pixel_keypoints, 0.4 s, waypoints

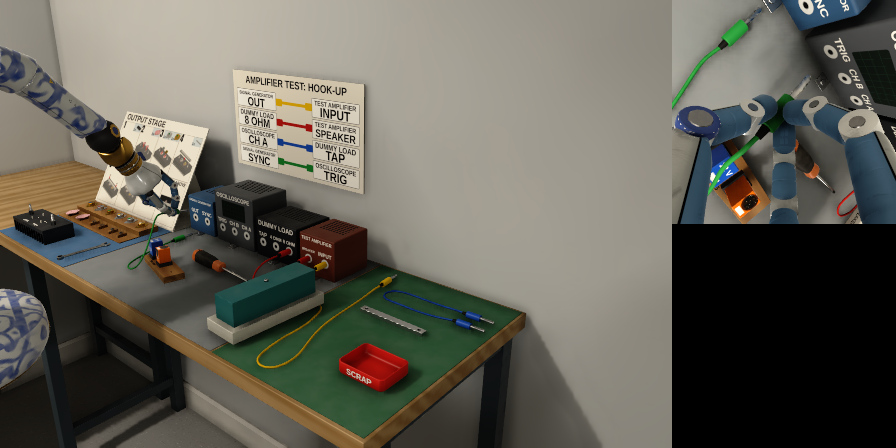R -411 -41 1575, 43 62 66, 88 -15 -44, 9, tips 0 -14 146, 7 4 144, -12 7 147. Base. Camera 631, -1 -94 -35

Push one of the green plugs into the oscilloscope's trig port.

R306441526335487521341486523t501505498i501500500m504495498
